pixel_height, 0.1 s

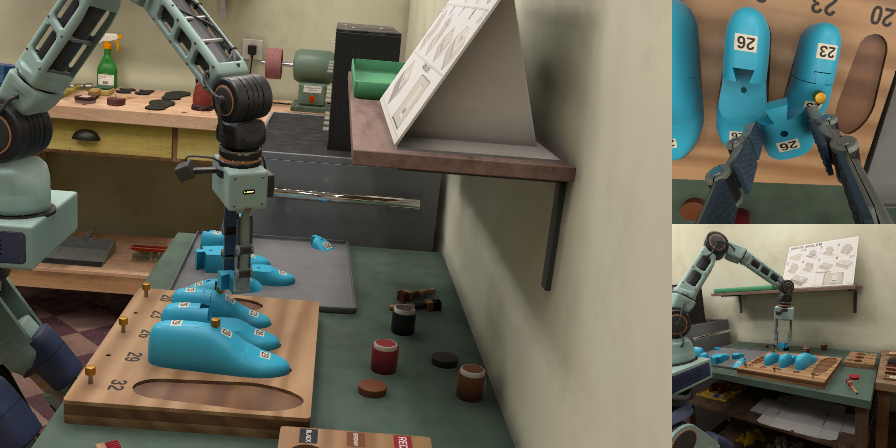R -123 441 1301, 0 99 12, -39 -11 91, 48. Base. Camera 573, 2 26 97, 100 -8 0

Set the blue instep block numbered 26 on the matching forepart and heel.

R225276131501529504490 B500500500
